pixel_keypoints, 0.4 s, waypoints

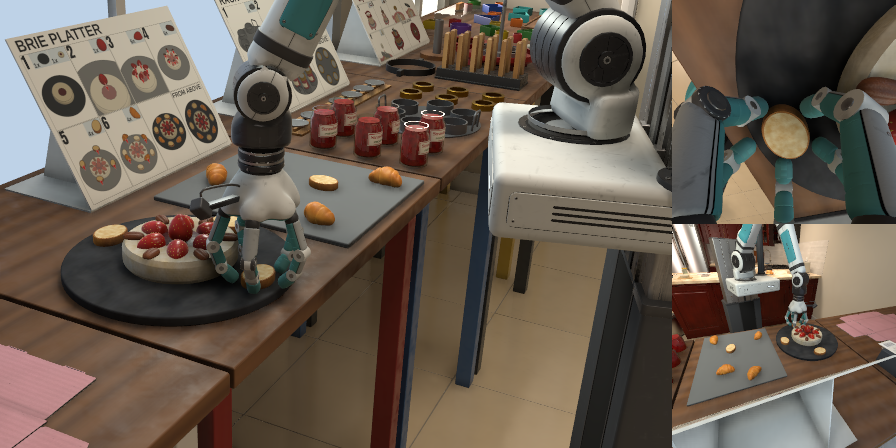R -103 64 1144, -4 92 40, 15 -39 91, 57, tips 0 -37 146, 35 -11 147, 22 29 146, -21 29 146, -35 -11 147. Camera 1413, 4 -92 -40

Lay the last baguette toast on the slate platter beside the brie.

R429397504420539502436504505t500500500i500500500m499500500r500500500l500500500
